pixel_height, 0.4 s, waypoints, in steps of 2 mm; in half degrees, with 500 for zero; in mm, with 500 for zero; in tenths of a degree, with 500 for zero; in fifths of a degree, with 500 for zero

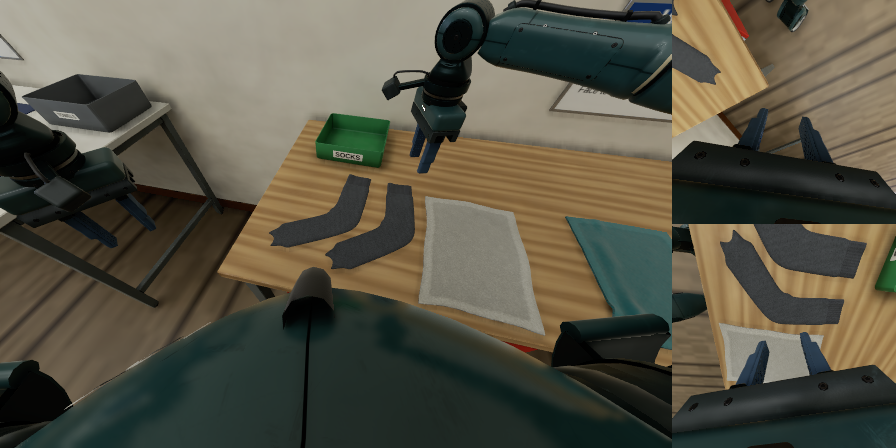R 176 288 397, 0 100 1, -8 -1 100, 45. L -332 289 212, 0 100 0, -80 0 -60, 45. Base. Head -5 52. Camera 1348, 0 79 61, 100 0 0

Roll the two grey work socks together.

R410182497 L154251496
